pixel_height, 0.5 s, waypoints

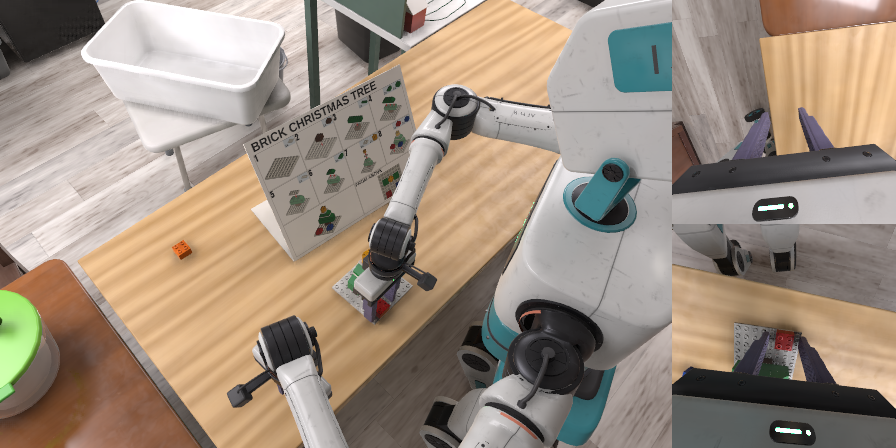R 91 975 475, 0 100 0, -69 0 -72, 54. L -69 899 257, 0 100 0, -72 0 70, 54. Base. Camera 1001, 0 82 58, 100 0 0

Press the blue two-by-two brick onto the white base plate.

R383274141500502500500 L297398102 B500500500
